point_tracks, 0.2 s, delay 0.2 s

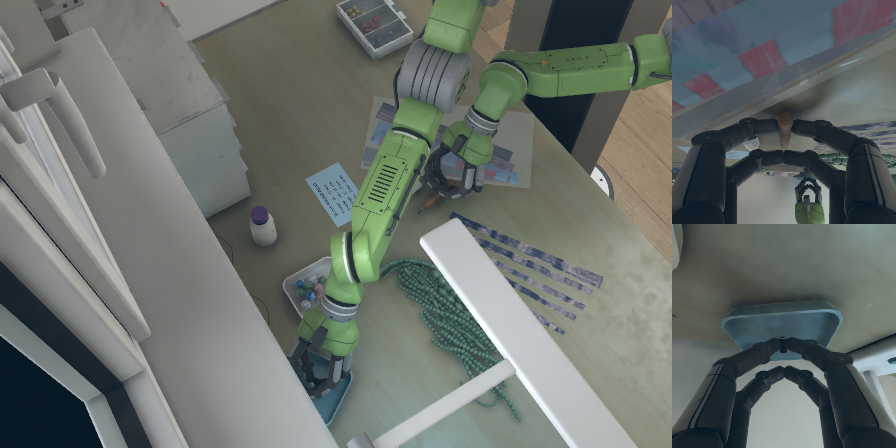R -41 265 1247, -28 86 43, 86 42 -28, 3, tips 18 -10 146, 18 9 147, -18 6 145, -18 -6 145. L 199 -64 1440, -38 75 54, 69 62 -38, 9, tips 18 14 130, 18 -12 131, -18 -6 129, -18 6 129. Camera 1259, -4 -48 -88
0: (330.4, 325.2, 1.195)
1: (304.2, 379.6, 1.250)
2: (316.2, 386.4, 1.244)
3: (0.018, -0.010, 0.146)
4: (0.018, 0.009, 0.147)
5: (-0.018, 0.006, 0.145)
6: (-0.018, -0.006, 0.145)
10: (469.4, 138.8, 1.375)
11: (445.1, 194.4, 1.434)
12: (433.7, 185.1, 1.446)
13: (0.018, 0.014, 0.130)
14: (0.018, -0.012, 0.131)
15: (-0.018, -0.006, 0.129)
16: (-0.018, 0.006, 0.129)

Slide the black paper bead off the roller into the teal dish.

0: (330.0, 327.6, 1.202)
1: (304.6, 382.0, 1.257)
2: (315.1, 388.0, 1.251)
3: (0.018, -0.001, 0.143)
4: (0.018, -0.004, 0.141)
5: (-0.018, -0.004, 0.140)
6: (-0.018, 0.004, 0.140)
10: (469.1, 140.7, 1.380)
11: (442.9, 194.5, 1.441)
12: (435.2, 188.2, 1.449)
13: (0.018, 0.010, 0.128)
14: (0.018, -0.007, 0.128)
15: (-0.018, -0.002, 0.127)
16: (-0.018, 0.002, 0.127)
